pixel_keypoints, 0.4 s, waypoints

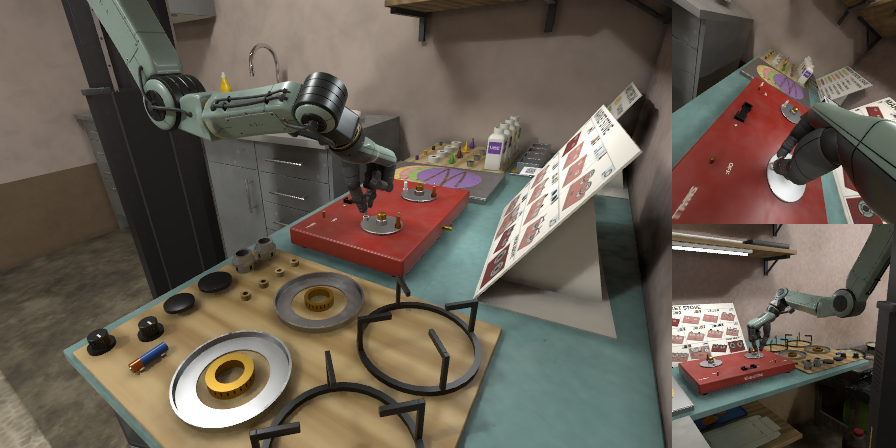R 65 -46 734, 7 85 52, 69 -41 59, 0, tips 19 45 148, 22 66 150, 8 54 76, -14 52 68. Base. Camera 373, -4 -90 -43

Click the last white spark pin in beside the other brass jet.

R528387501526471501532466501t503513496i502487496m500500500r500500500 B500500500
